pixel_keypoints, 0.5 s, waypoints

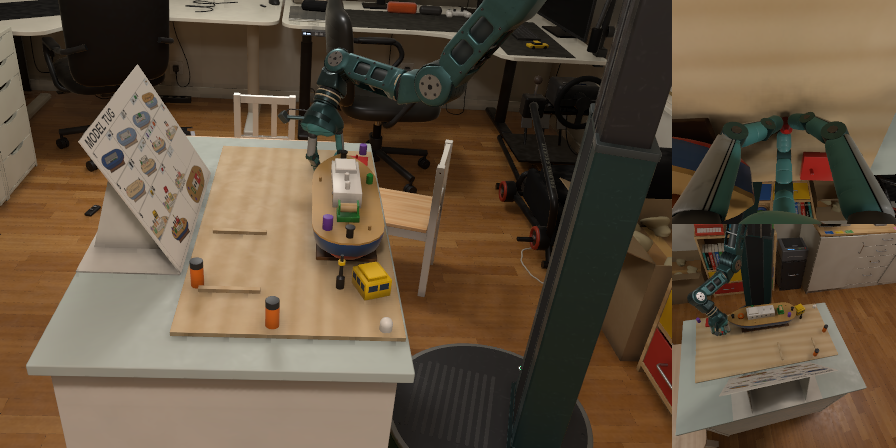R -38 -142 1587, -6 86 50, 52 -40 75, 10, tips 0 -11 152, 13 7 153, -13 7 153. Base. Camera 716, 6 -86 -51

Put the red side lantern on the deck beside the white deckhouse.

R488307476482381480488378475t500503498i492495496m508495496 B500500500
